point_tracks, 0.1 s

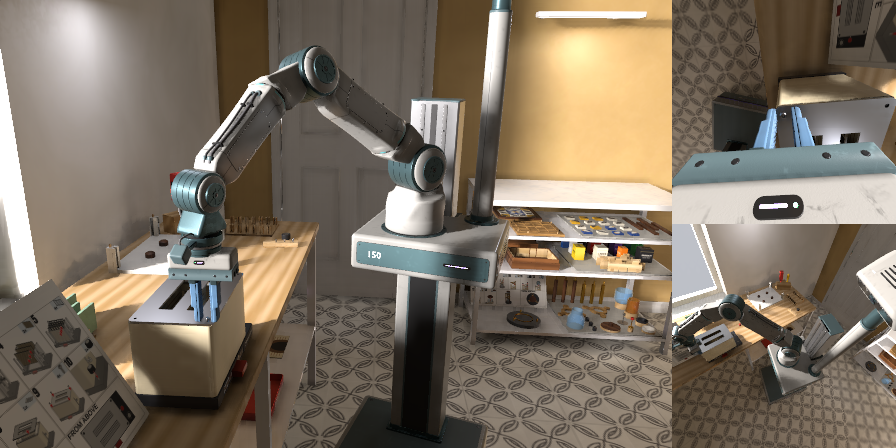R -230 160 943, -1 96 29, -100 -3 6, 19. Base. Camera 623, 1 -96 -29
0: (202.1, 249.2, 0.908)
1: (217.0, 312.9, 0.942)
2: (195.7, 312.1, 0.944)
base: (0.000, 0.000, 0.000)

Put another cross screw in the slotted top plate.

0: (202.4, 246.0, 0.909)
1: (217.2, 309.7, 0.943)
2: (195.9, 308.9, 0.945)
